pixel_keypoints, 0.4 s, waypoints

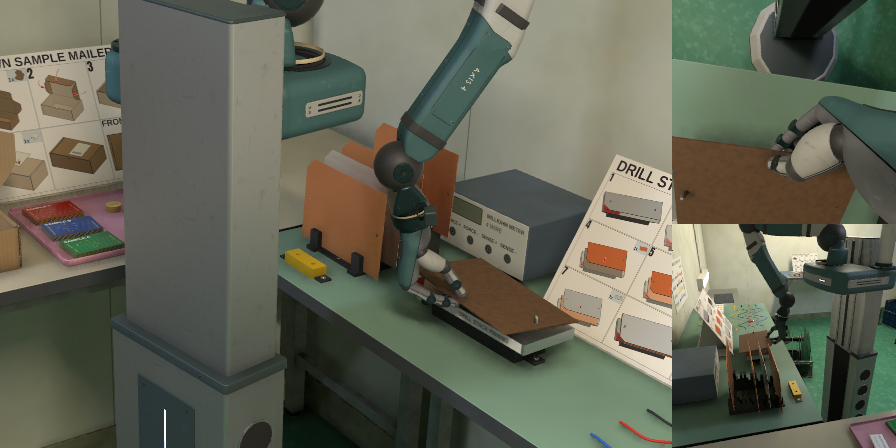R 188 114 1777, 79 56 26, -61 71 34, 1, tips 16 37 124, 21 53 125, 4 55 126. Base. Camera 849, 5 -92 -38

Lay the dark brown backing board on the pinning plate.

R557542500618599500611610499t500504500i500497500m500498499 B500500500
